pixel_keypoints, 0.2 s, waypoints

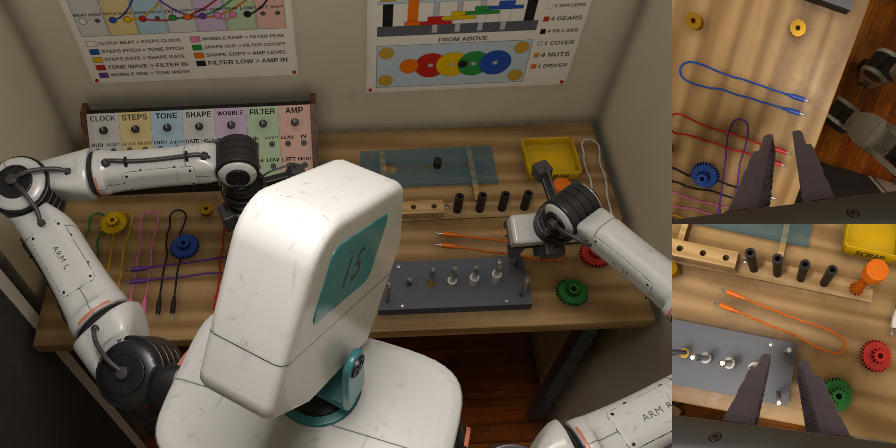R 339 46 1250, 0 26 97, 100 -8 3, 34. L -135 56 1220, 3 57 82, 46 72 -52, 23. Base. Camera 1178, -3 -57 -82

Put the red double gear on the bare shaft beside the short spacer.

R739488520704523518740530511 L412487500427560500418533500 B500500500
